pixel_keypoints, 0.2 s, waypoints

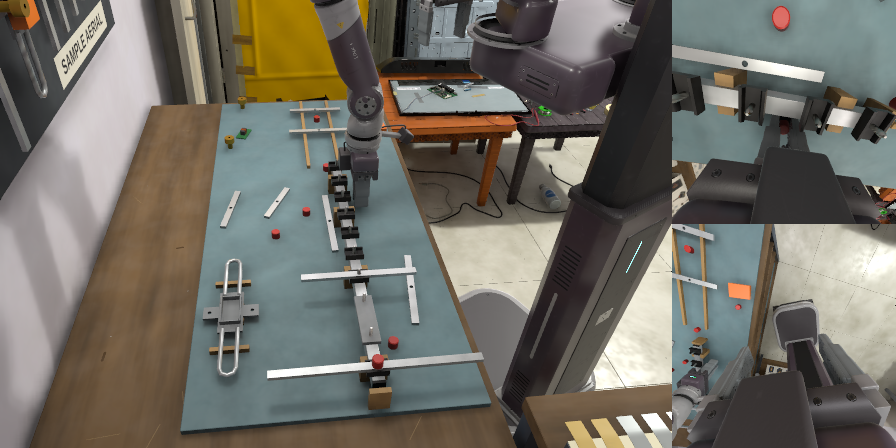R 239 -424 1184, -1 78 63, 85 -32 42, 94. L 51 -54 1089, -1 78 63, -11 -62 78, 15. Base. Camera 667, 2 -78 -63

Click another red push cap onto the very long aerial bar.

R612138499585224499623211499 L529354437524431438526440447 B500500500
